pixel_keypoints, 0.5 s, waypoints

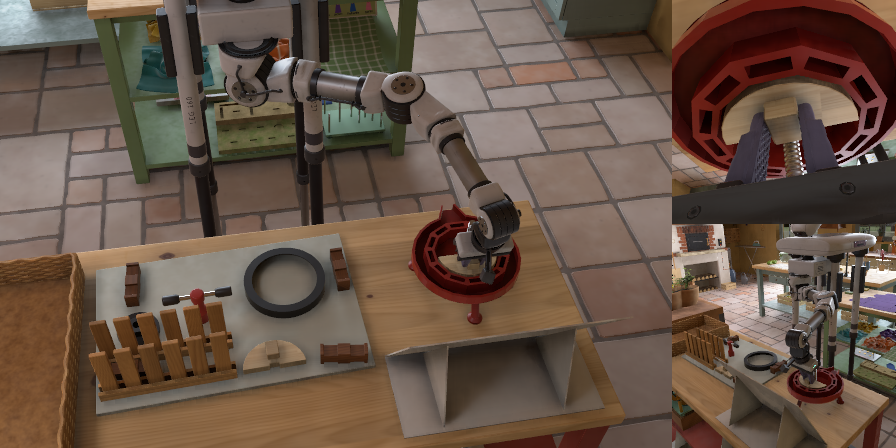R 299 79 1707, -6 39 92, -99 12 -12, 25. Base. Camera 1439, 0 -67 -74

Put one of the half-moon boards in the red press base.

R647528506639557505630559507 B500500500
